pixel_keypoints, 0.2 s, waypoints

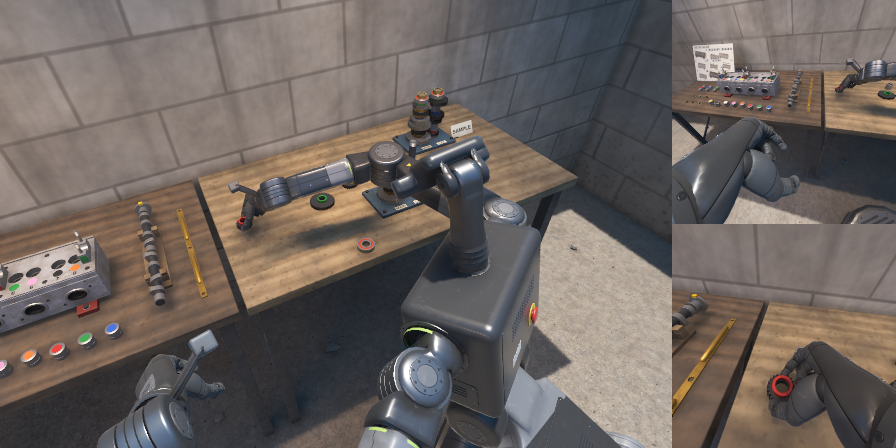R -277 -8 1215, -45 73 52, -21 -65 73, 23, tips 15 19 124, 15 71 125, 6 44 67, -10 40 59, -21 40 54. L -205 239 626, 32 35 88, 83 34 -44, 26, tips 15 -18 125, 15 -75 125, 7 -43 74, -10 -40 66, -22 -39 59. Base. Camera 842, -5 -74 -67

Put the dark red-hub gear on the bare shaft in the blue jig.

R422419479410474481408465471t501512498i502489498m500500497r500501498l500501498 L311726500377739501358718498t500500500i500501500m500500500r500500500l500500499 B500500500
